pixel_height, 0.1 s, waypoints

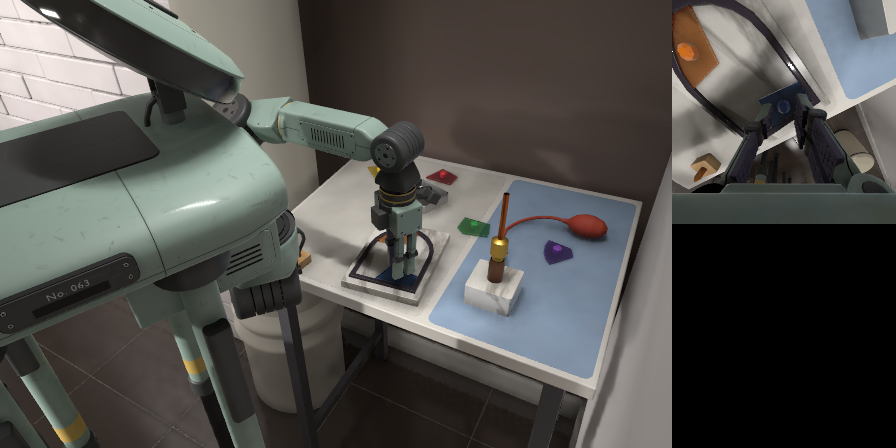R 73 638 764, 0 100 0, 42 0 -91, 28. Base. Camera 698, -4 58 82, 100 7 0

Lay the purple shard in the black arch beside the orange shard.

R410238099500501500506 B500500500
